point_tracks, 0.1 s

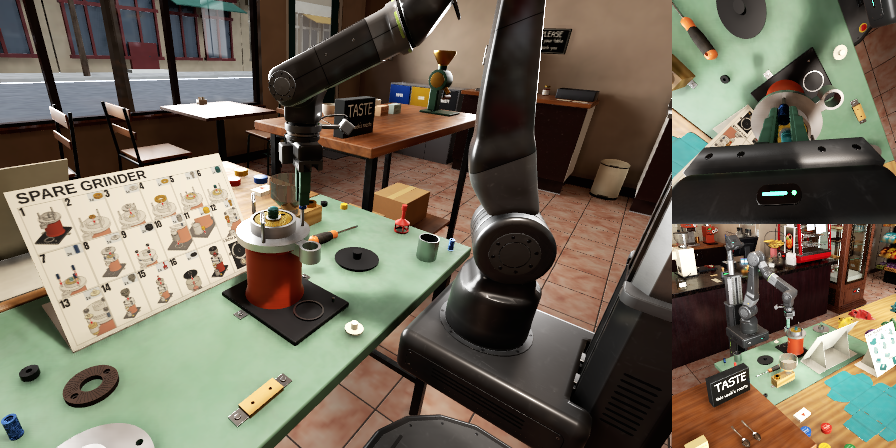R -70 -55 758, -5 90 43, 35 42 -84, 15. Base. Camera 515, 5 -90 -43
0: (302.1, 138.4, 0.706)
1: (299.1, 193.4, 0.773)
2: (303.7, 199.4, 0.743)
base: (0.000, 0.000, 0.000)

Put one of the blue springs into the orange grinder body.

0: (302.1, 150.4, 0.716)
1: (300.1, 205.0, 0.776)
2: (302.7, 208.6, 0.759)
